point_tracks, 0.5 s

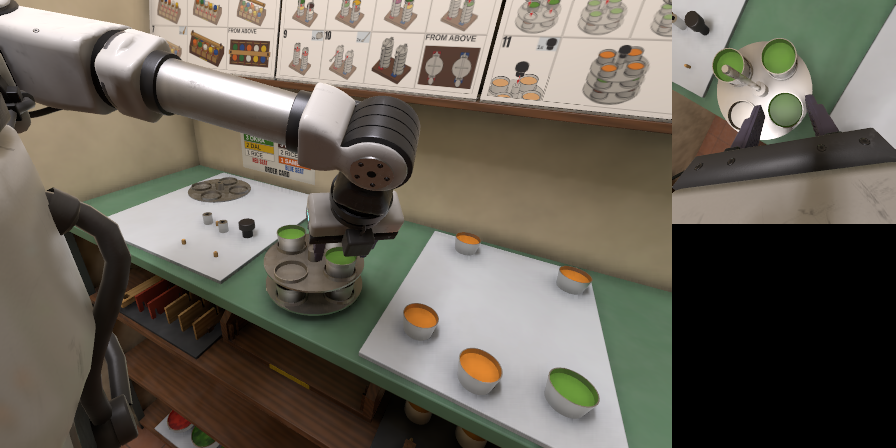R 8 39 480, -14 49 86, 98 -5 19, 58. Camera 364, 5 -88 -48
0: (355.9, 206.0, 0.377)
1: (314.5, 250.8, 0.473)
2: (365.3, 247.3, 0.487)

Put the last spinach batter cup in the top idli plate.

0: (405.7, 208.2, 0.329)
1: (356.6, 253.3, 0.435)
2: (420.1, 257.8, 0.432)
